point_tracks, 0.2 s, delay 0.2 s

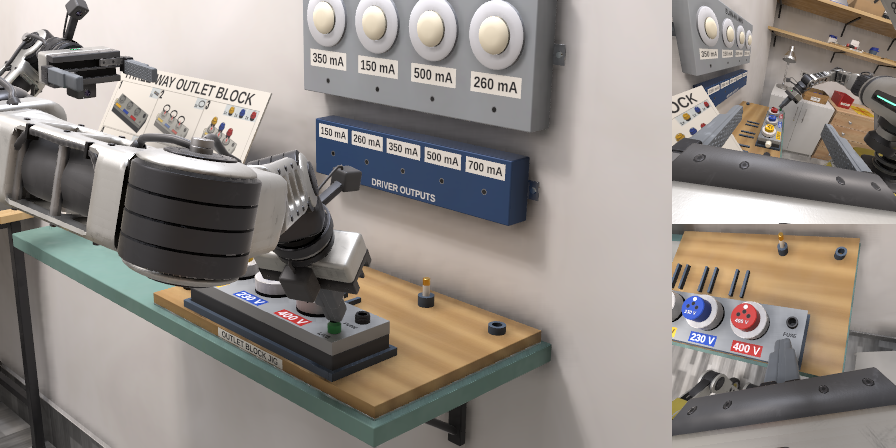R -2 95 1074, 25 63 74, 90 13 -41, 0. L -317 -208 1364, 69 28 -67, -73 20 -66, 110. Camera 506, 0 -95 -30
0: (304.4, 241.9, 0.985)
1: (325.3, 305.8, 1.078)
2: (341.4, 308.7, 1.070)
10: (71.1, 63.0, 1.445)
11: (71.9, 82.0, 1.322)
12: (151.9, 72.9, 1.407)

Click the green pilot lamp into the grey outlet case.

0: (304.3, 250.6, 0.988)
1: (325.2, 313.3, 1.081)
2: (341.5, 316.2, 1.073)
10: (71.0, 63.2, 1.445)
11: (72.0, 82.1, 1.322)
12: (151.9, 73.1, 1.407)
